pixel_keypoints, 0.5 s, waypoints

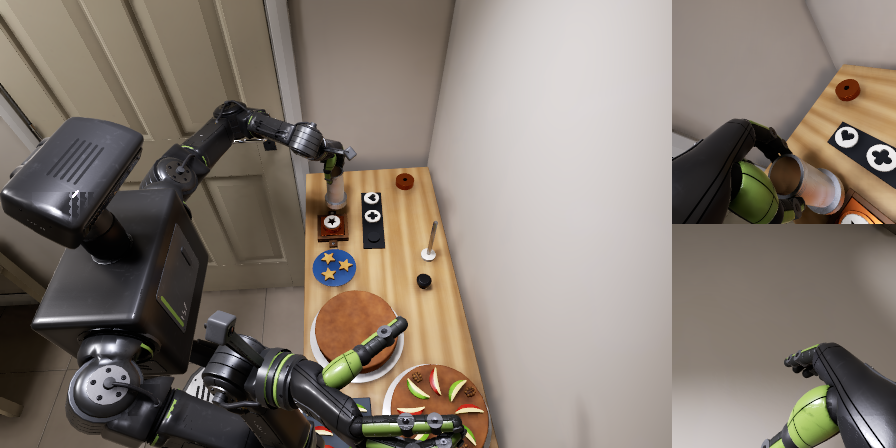R 85 149 414, 92 -39 4, 29 60 -75, 96, tips 15 -12 123, 21 106 124, 4 106 125, -13 107 122, -28 104 102. L -6 -144 1156, 6 62 78, -36 74 -56, 42, tips 15 -18 124, 24 -75 125, 6 -74 125, -10 -43 56, -22 -42 51. Base. Camera 992, -5 -62 -78

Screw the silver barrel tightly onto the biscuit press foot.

R475792500561652500612802500 L492372501492431504498414497t502471492i498517496m500515495r500500500l501502501 B500500500
